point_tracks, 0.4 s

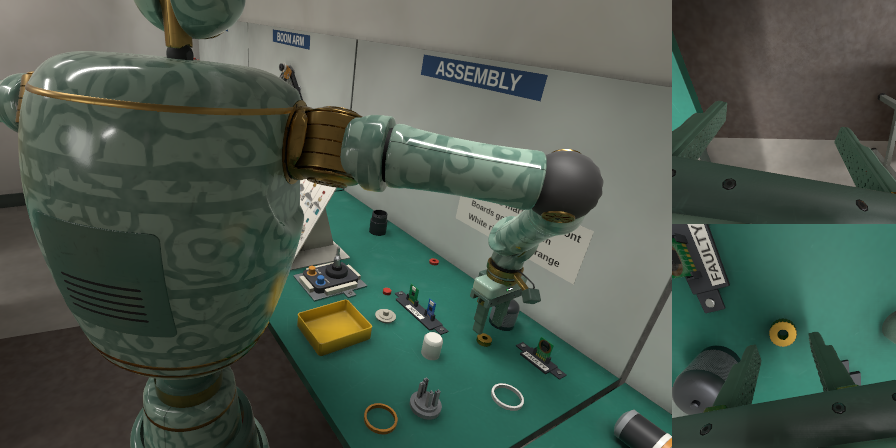R 331 217 922, -8 90 44, -86 16 -48, 50. L -557 -123 1167, -8 90 44, -98 0 -19, 110. Base. Camera 623, 8 -90 -44
0: (501.0, 276.3, 0.870)
1: (497.9, 318.4, 0.939)
2: (475.8, 327.1, 0.905)
10: (126.8, 135.4, 1.114)
11: (107.0, 178.0, 1.154)
12: (157.7, 178.7, 1.179)
base: (0.000, 0.000, 0.000)

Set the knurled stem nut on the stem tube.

0: (501.1, 279.7, 0.871)
1: (498.3, 321.5, 0.941)
2: (476.2, 330.3, 0.907)
10: (126.6, 135.4, 1.114)
11: (106.8, 178.0, 1.154)
12: (157.5, 178.8, 1.179)
